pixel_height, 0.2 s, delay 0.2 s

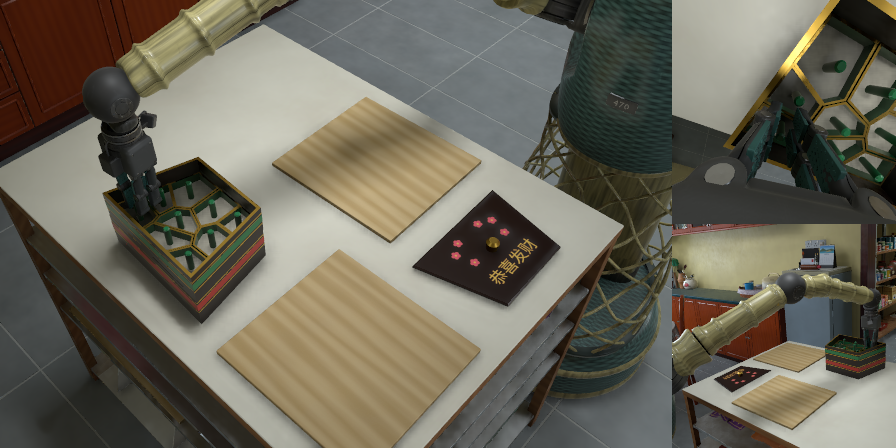R -353 920 897, 0 100 0, 79 0 -61, 18. Base. Camera 1049, 0 74 67, 100 0 0

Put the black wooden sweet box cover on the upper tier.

R142190143500500500499 B500500500
